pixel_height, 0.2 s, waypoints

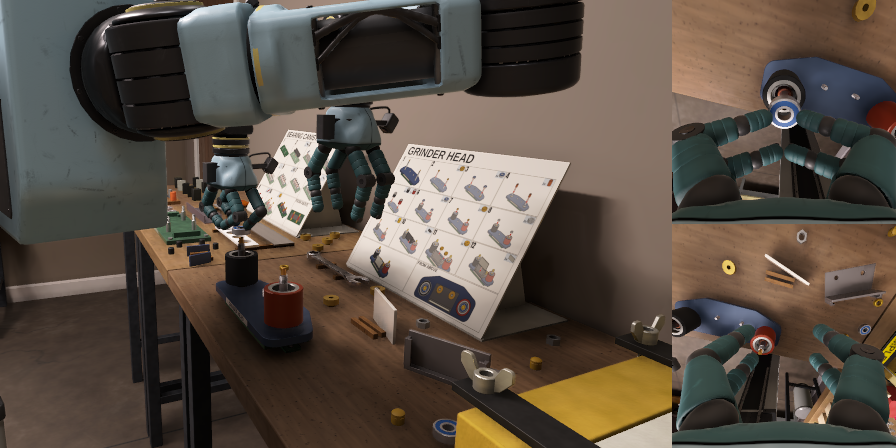R 18 128 711, 0 100 0, 68 0 -73, 60, tips 19 -38 131, 19 38 131, -19 38 131, -19 -38 131. L -170 209 858, 0 100 0, 68 0 -73, 20, tips 19 18 109, 19 -18 109, -19 -8 105, -19 8 106. Base. Camera 334, 1 21 98, 100 -3 0

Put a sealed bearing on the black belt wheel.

R346205205500500500499t501500500i500499500m500500500r500500500 L232242110500500500486t500495498i500508496m500500500r500501500 B500500500
